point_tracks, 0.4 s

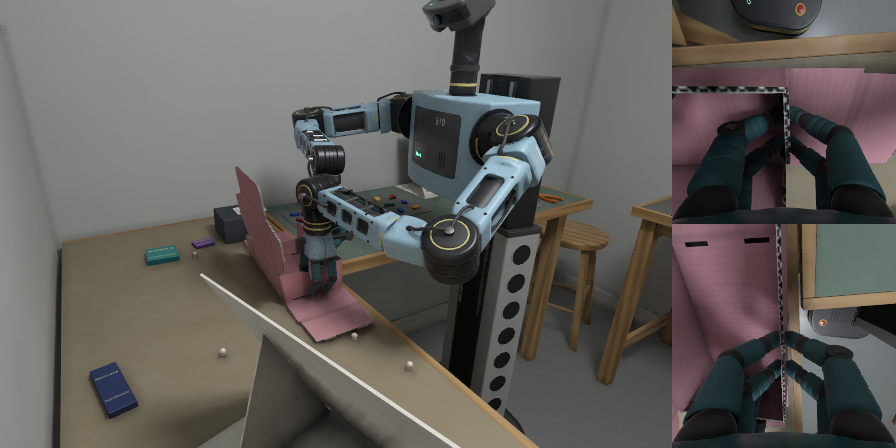R -29 60 1060, -5 93 35, 90 -11 42, 0, tips 19 -6 129, 19 6 129, -19 6 129, -19 -6 131. L -41 139 974, -1 93 37, 44 34 -83, 0, tips 19 9 130, 19 -5 130, -19 -7 131, -19 7 131. Base. Camera 521, 1 -93 -37
0: (324.9, 201.0, 1.018)
1: (319.3, 248.3, 1.056)
2: (326.8, 247.2, 1.064)
3: (0.019, -0.006, 0.129)
4: (0.019, 0.006, 0.129)
5: (-0.019, 0.006, 0.129)
6: (-0.019, -0.006, 0.131)
10: (316.5, 235.8, 0.929)
11: (318.7, 286.8, 0.965)
12: (315.1, 282.8, 0.982)
13: (0.019, 0.009, 0.130)
14: (0.019, -0.005, 0.130)
15: (-0.019, -0.007, 0.131)
16: (-0.019, 0.007, 0.131)
base: (0.000, 0.000, 0.000)

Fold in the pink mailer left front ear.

0: (325.4, 191.9, 1.010)
1: (319.6, 239.9, 1.048)
2: (327.1, 238.9, 1.056)
3: (0.019, 0.017, 0.115)
4: (0.019, -0.028, 0.103)
5: (-0.019, -0.028, 0.104)
6: (-0.019, 0.031, 0.101)
10: (316.8, 226.1, 0.921)
11: (319.1, 278.0, 0.957)
12: (315.4, 274.0, 0.974)
13: (0.019, 0.000, 0.126)
14: (0.019, 0.008, 0.123)
15: (-0.019, 0.009, 0.123)
16: (-0.019, -0.009, 0.123)
